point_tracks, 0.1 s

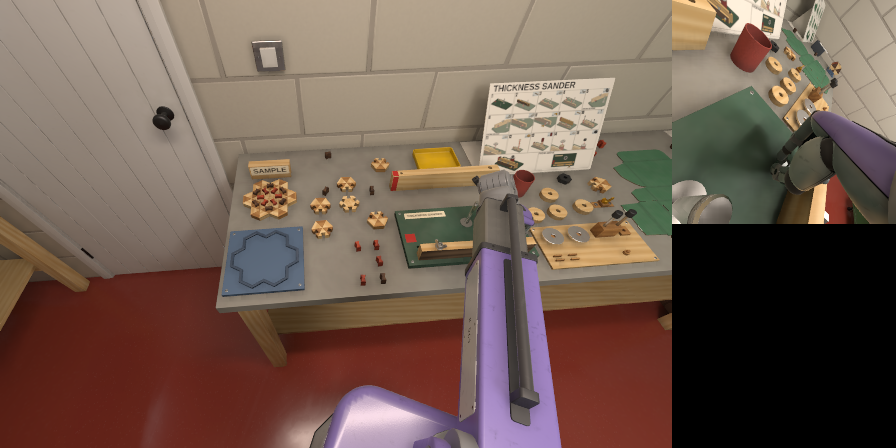R 497 21 916, 2 70 71, 98 -16 12, 0, tips 15 35 122, 17 55 121, 6 36 87, -9 31 78, -18 32 70. Base. Camera 781, 0 -60 -80
0: (519.8, 199.4, 0.830)
1: (500.3, 230.6, 0.915)
2: (506.5, 229.5, 0.917)
3: (0.015, 0.035, 0.122)
4: (0.017, 0.055, 0.121)
5: (0.006, 0.036, 0.087)
6: (-0.009, 0.031, 0.078)
7: (-0.018, 0.032, 0.070)
base: (0.000, 0.000, 0.000)

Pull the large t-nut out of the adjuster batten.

0: (519.7, 200.3, 0.832)
1: (500.1, 231.2, 0.917)
2: (506.4, 230.0, 0.919)
3: (0.015, 0.044, 0.120)
4: (0.017, 0.046, 0.117)
7: (-0.018, 0.032, 0.071)
